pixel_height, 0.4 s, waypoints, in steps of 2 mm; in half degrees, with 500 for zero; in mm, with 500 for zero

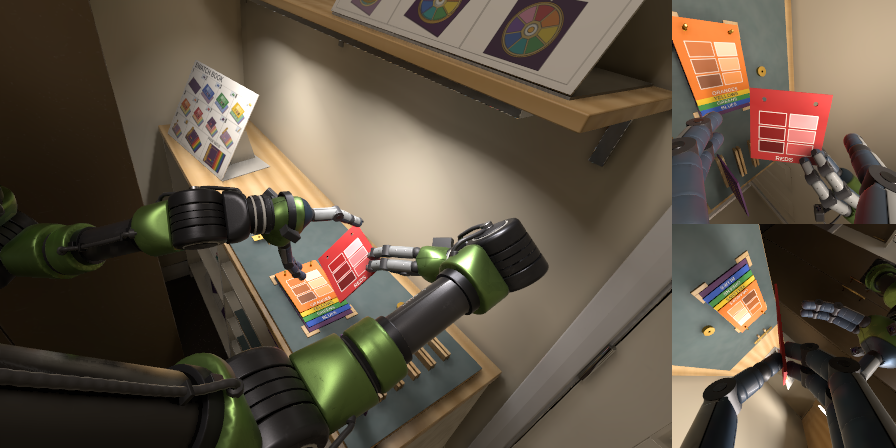R 121 434 459, -77 46 44, -62 -68 -39, 0, tips 0 -8 144, 12 7 146, -12 6 147. L 29 429 487, 63 70 32, 67 -71 23, 126, tips 0 72 145, 12 -71 147, -12 -71 146. Camera 1527, 7 61 79, 99 -11 0

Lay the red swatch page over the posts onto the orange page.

R372261546499500502501t500520489i500484492m500481491 L326248549503502495500t500501500i500500500m500501500
